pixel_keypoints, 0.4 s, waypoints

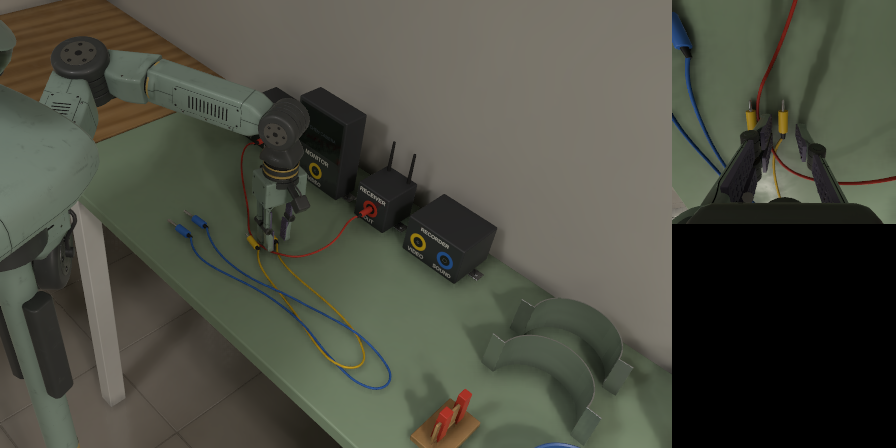R -114 19 1325, -11 75 65, 83 -29 48, 30. Base. Camera 915, 12 -75 -65

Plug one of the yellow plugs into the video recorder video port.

R443440501435516506443511495 B500500500
